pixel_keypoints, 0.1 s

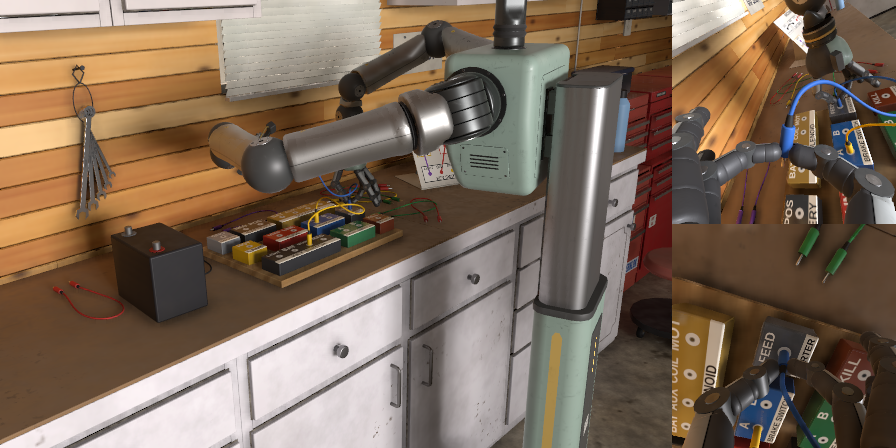R 39 -74 1903, 1 94 33, 93 11 -35, 5, tips 0 -13 144, 23 78 145, 0 10 145, -23 88 141. L -153 -162 1732, 40 0 92, 70 64 -31, 5, tips 0 13 129, 23 -77 146, 0 -10 131, -23 -77 146. Base. Camera 658, -2 -94 -33

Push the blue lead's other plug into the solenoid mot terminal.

R513401502510462501516463502t500522488i500500500m500466478r500500500 L416398501443408501438401500t500495498i500500500m500508496r500500500 B500500500
